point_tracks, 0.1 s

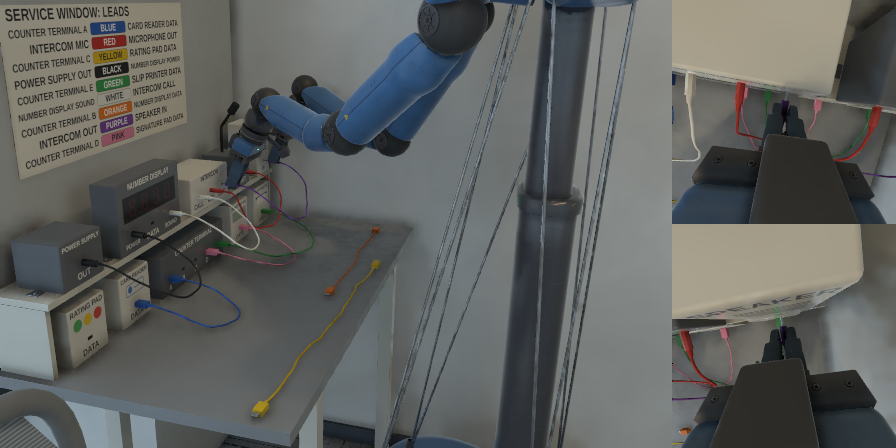R -179 -195 1983, -41 81 41, 29 -30 91, 10. L -261 -110 1731, -42 82 40, 28 -30 91, 10. Base. Camera 655, 1 -95 -32
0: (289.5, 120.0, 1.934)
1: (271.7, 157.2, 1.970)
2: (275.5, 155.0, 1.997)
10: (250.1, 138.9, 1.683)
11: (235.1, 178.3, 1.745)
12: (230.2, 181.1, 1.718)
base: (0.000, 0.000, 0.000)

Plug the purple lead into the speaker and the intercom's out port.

0: (287.2, 119.9, 1.936)
1: (270.0, 156.7, 1.976)
2: (272.6, 155.2, 1.994)
10: (247.8, 138.6, 1.685)
11: (232.1, 178.4, 1.742)
12: (228.8, 180.3, 1.724)
